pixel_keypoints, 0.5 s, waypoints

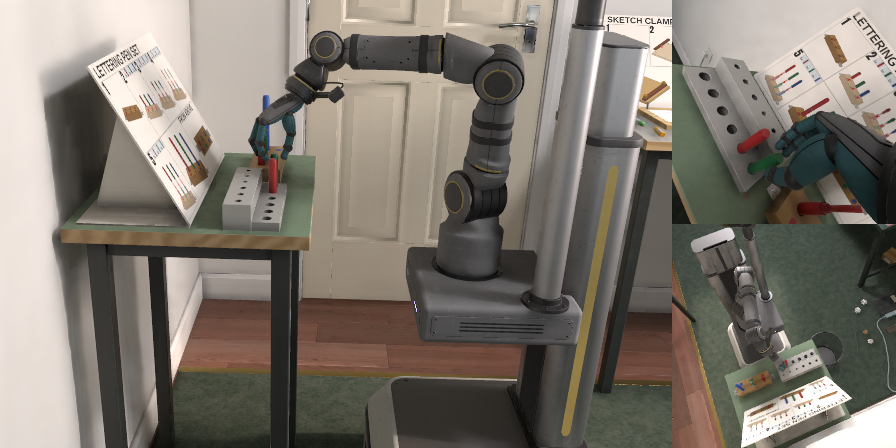R -116 -131 1391, -4 93 37, -94 9 -33, 24, tips 12 21 104, 18 57 105, 3 57 105. Base. Camera 472, 4 -93 -37

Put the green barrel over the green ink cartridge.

R439307502445400500430401504t500508500i500495500m500492500
